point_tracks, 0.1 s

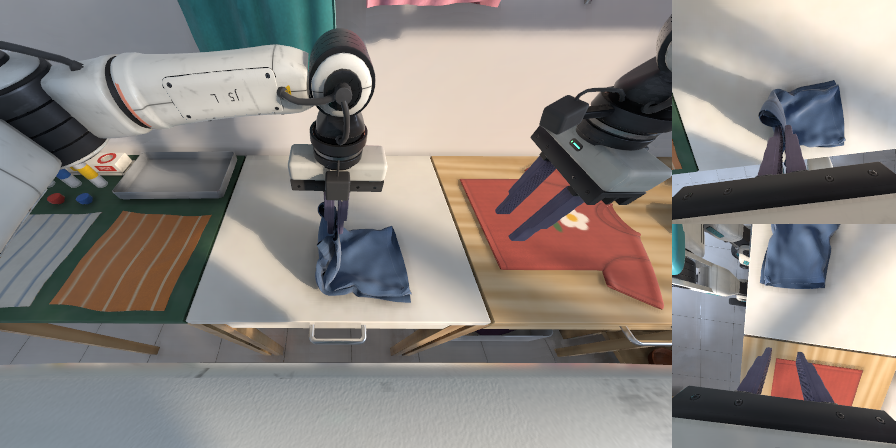R 305 -5 386, 0 58 82, 0 -82 58, 45. L -1 4 431, -2 58 81, 100 2 2, 6. Base. Head 0 54. Camera 1283, 0 -58 -81
0: (572.3, 165.0, 0.288)
1: (521.2, 236.0, 0.367)
2: (503.9, 205.3, 0.405)
10: (336.0, 178.5, 0.334)
11: (341.2, 225.0, 0.432)
12: (327.6, 224.8, 0.431)
base: (0.000, 0.000, 0.000)
head: (0.000, 0.951)

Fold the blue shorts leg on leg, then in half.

0: (572.5, 165.1, 0.288)
1: (521.2, 236.0, 0.368)
2: (504.0, 205.4, 0.405)
10: (350.2, 180.2, 0.335)
11: (350.2, 225.7, 0.433)
12: (337.9, 225.4, 0.433)
